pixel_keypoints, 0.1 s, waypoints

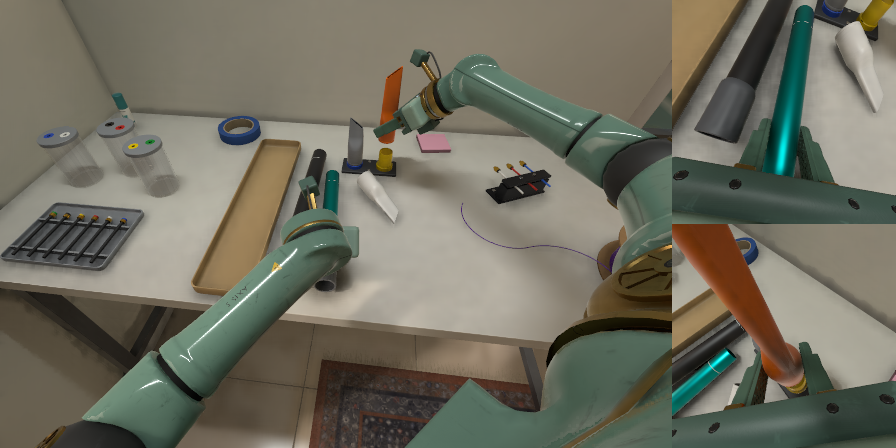R 109 -214 714, -60 14 79, 59 -59 55, 36. L -15 29 608, 5 1 100, 100 0 -5, 31. Camera 489, 0 -68 -73

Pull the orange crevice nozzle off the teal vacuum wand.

R592328513546363526550358498 L485529507497525507486524504
